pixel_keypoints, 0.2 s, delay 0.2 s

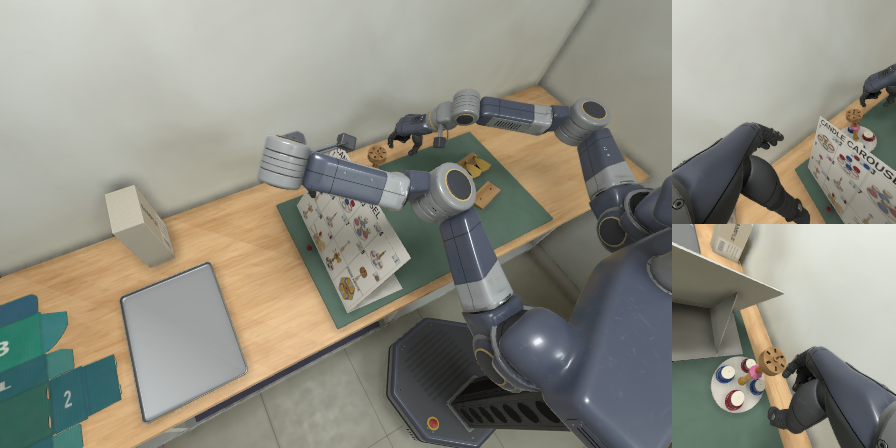R 205 -234 1030, -5 43 90, -92 -37 12, 29, tips 15 18 125, 15 81 126, 6 44 74, -10 40 66, -21 39 59. L -66 -118 723, 13 37 92, 27 88 -39, 96, tips 15 12 123, 21 -106 124, 4 -106 125, -13 -107 122, -28 -104 102. Base. Camera 981, 4 -51 -86

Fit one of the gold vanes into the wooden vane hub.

R591362516583397521572395514t500505499i500490499m500499500r500500500l500500500 L455367500 B500500500
